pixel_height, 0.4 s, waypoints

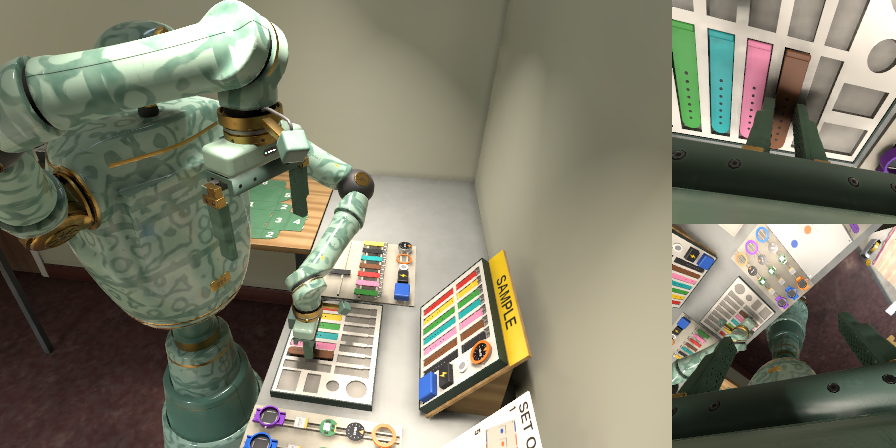R -89 302 458, 3 100 -2, -64 0 -77, 110. L -69 844 731, 0 100 0, -17 0 -99, 21. Base. Camera 885, 0 55 84, 100 1 0

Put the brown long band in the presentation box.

R266225583 L309351032500500500490 B500500500
